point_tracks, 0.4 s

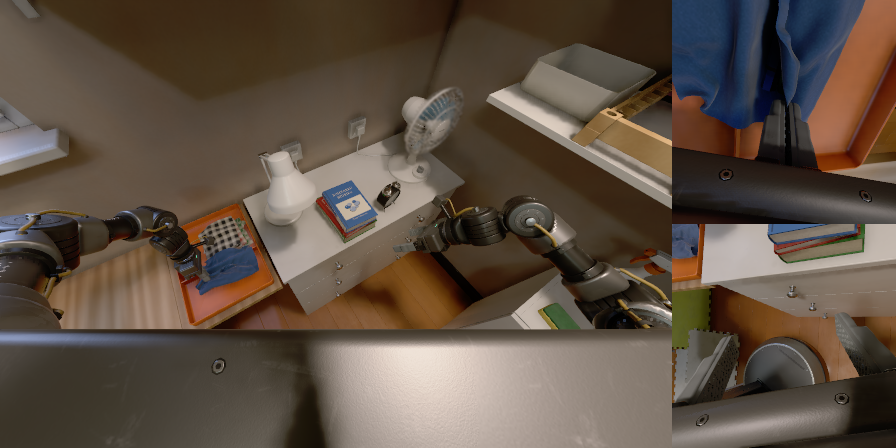R 209 48 671, -60 21 77, 66 -43 62, 90. L -475 194 820, 14 71 69, 45 57 -68, 2. Base. Head 0 58. Camera 844, 0 -53 -85
0: (443.9, 232.1, 0.578)
1: (395.9, 248.2, 0.637)
2: (412.9, 230.8, 0.705)
10: (185.7, 256.0, 0.737)
11: (205.4, 278.3, 0.812)
12: (205.0, 273.9, 0.827)
base: (0.000, 0.000, 0.000)
head: (0.000, 1.014)

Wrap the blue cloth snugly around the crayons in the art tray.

0: (444.0, 232.2, 0.578)
1: (395.9, 248.3, 0.636)
2: (412.9, 230.9, 0.705)
10: (185.9, 254.9, 0.742)
11: (205.2, 278.1, 0.813)
12: (205.1, 273.5, 0.830)
